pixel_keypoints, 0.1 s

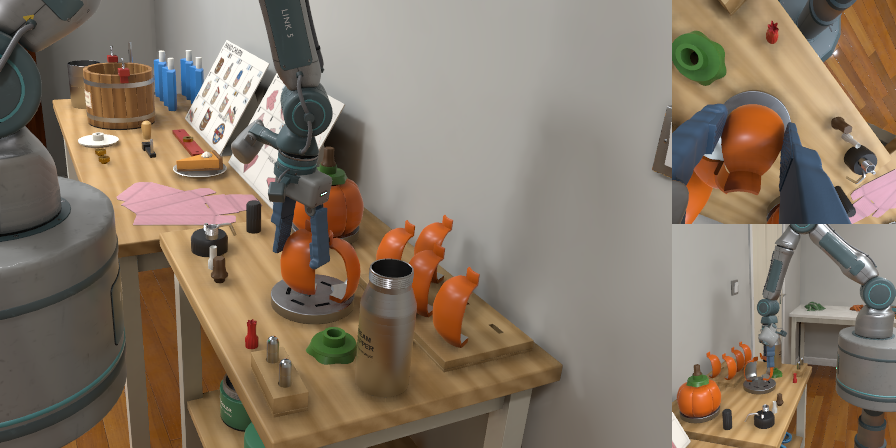R -88 36 1177, -17 86 48, -79 -41 46, 67. Base. Camera 622, 5 -92 -40

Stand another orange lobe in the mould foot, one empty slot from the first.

R455437496463546498428517495 B500500500
